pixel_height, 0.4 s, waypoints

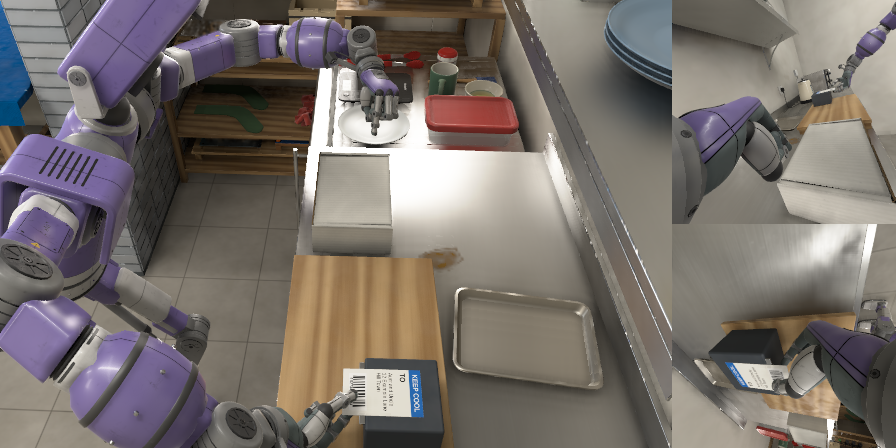R 20 766 446, 73 8 68, -6 100 -6, 13, tips 15 27 124, 15 67 126, 6 43 75, -10 40 66. L 89 740 1102, -5 80 -59, -45 51 73, 0, tips 21 -44 80, 18 -48 125, 6 -44 75, -10 -41 66. Base. Camera 885, 0 68 73, 100 0 0

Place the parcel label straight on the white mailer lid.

R347406119500500500492t500505500i501494500m500500500r500500500 L374129146t500500500i500500500m500500500r500500500 B500500500
